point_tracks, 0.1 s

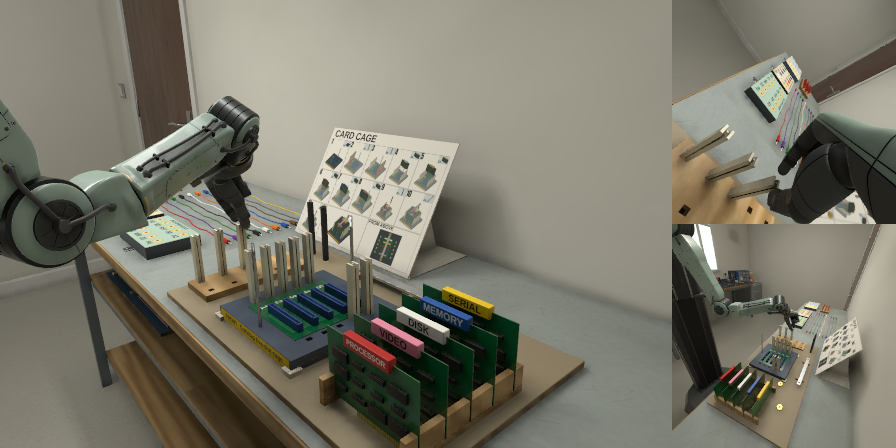R -201 -13 1037, 25 79 56, -60 -32 73, 11, tips 19 35 149, 21 77 150, 8 52 90, -13 48 80. Base. Camera 447, -4 -95 -32
0: (215.3, 166.8, 0.970)
1: (241.1, 218.9, 1.025)
2: (234.2, 214.2, 1.048)
3: (0.019, 0.035, 0.149)
4: (0.021, 0.077, 0.150)
5: (0.008, 0.052, 0.090)
6: (-0.013, 0.048, 0.080)
base: (0.000, 0.000, 0.000)

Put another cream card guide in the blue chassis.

0: (216.7, 177.0, 0.973)
1: (242.6, 228.0, 1.030)
2: (235.5, 222.9, 1.053)
4: (0.021, 0.076, 0.150)
5: (0.008, 0.053, 0.090)
